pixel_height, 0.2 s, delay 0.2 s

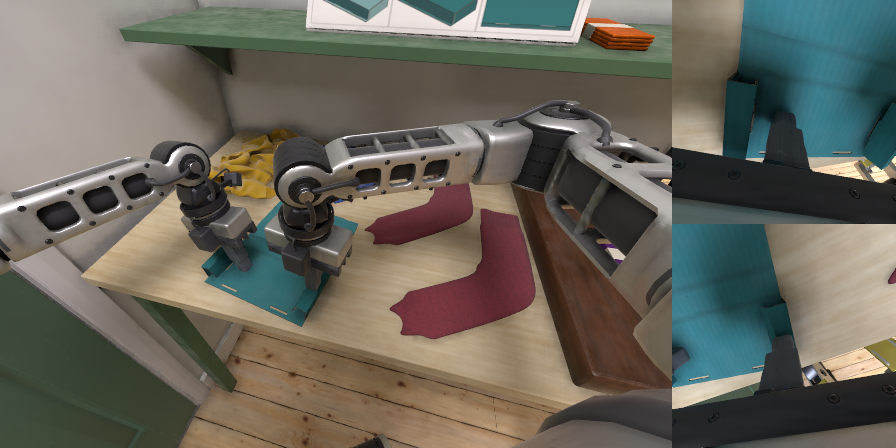R -37 383 258, 0 100 0, 91 0 -42, 0. L -172 417 318, 22 97 -10, 88 -25 -40, 0. Base. Head -18 45. Camera 431, 0 70 71, 100 0 0

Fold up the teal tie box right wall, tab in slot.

R313281044 L244266007499500500500 B500500500 E500500
